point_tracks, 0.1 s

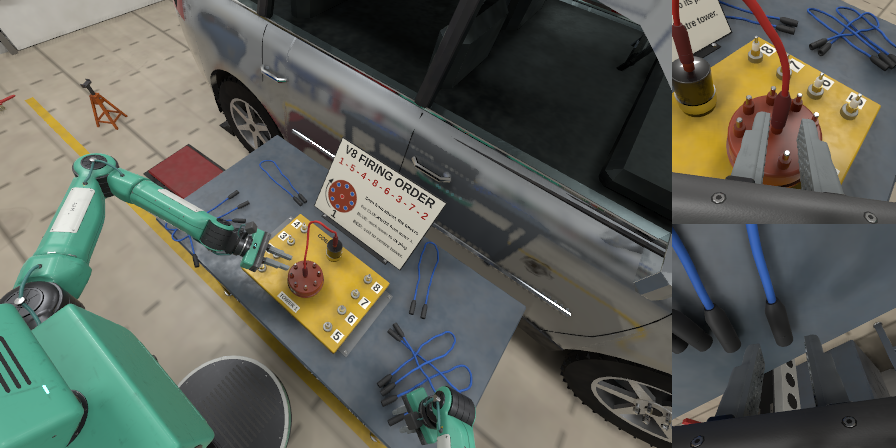R 177 535 827, -42 59 70, 36 81 -47, 32. L -149 114 904, 85 40 35, -19 84 -52, 22. Base. Camera 1023, 6 -53 -85
0: (427.6, 412.6, 0.743)
1: (395.7, 408.7, 0.839)
2: (404.4, 430.0, 0.814)
10: (246.9, 245.9, 0.862)
11: (283.1, 267.6, 0.893)
12: (287.0, 254.7, 0.915)
base: (0.000, 0.000, 0.000)

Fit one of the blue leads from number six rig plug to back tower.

0: (426.3, 412.6, 0.745)
1: (395.1, 408.7, 0.842)
2: (404.2, 429.8, 0.817)
10: (247.0, 245.9, 0.863)
11: (283.2, 267.6, 0.893)
12: (287.1, 254.8, 0.915)
